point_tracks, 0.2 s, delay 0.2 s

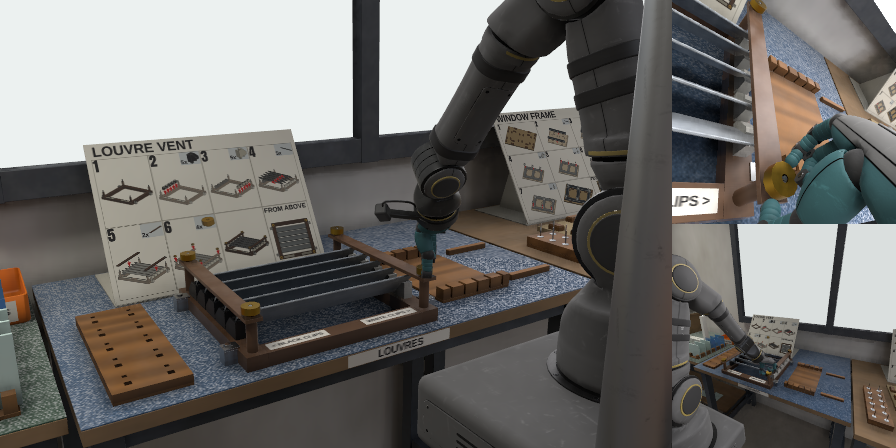R 143 79 1007, 1 96 26, 14 -26 96, 20, tips 13 16 91, 14 61 91, 5 36 63. Base. Camera 421, -1 -96 -26
0: (426.4, 199.4, 0.975)
1: (424.4, 276.9, 0.987)
2: (424.4, 268.4, 1.026)
3: (0.013, 0.016, 0.091)
4: (0.014, 0.061, 0.091)
5: (0.005, 0.036, 0.063)
base: (0.000, 0.000, 0.000)

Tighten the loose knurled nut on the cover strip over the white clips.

0: (426.4, 199.6, 0.975)
1: (424.3, 276.5, 0.990)
2: (424.4, 269.1, 1.023)
3: (0.014, 0.021, 0.091)
4: (0.013, 0.059, 0.092)
5: (0.005, 0.037, 0.063)
